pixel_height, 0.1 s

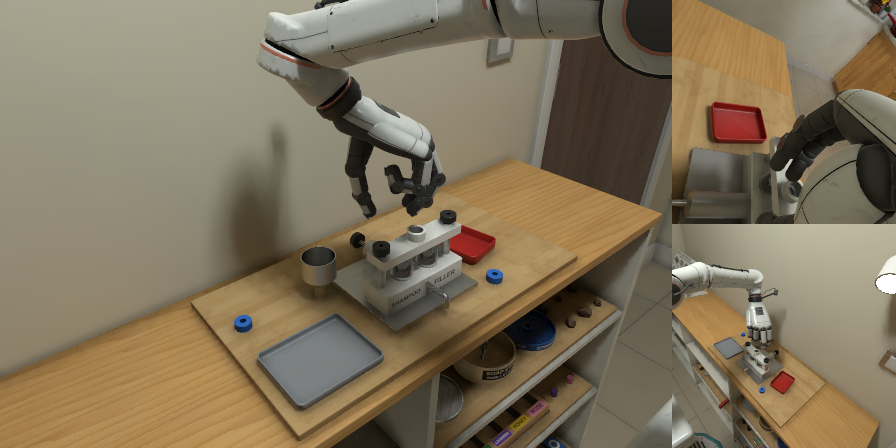R 71 404 721, 0 100 1, 98 -1 20, 46, tips 22 33 176, 34 100 178, 9 100 178, -15 57 93, -30 56 84. Base. Camera 577, -2 52 85, 100 4 0

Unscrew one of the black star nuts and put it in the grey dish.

R417195179499538499494t500506499i500497500m500497499r500500498l500500499
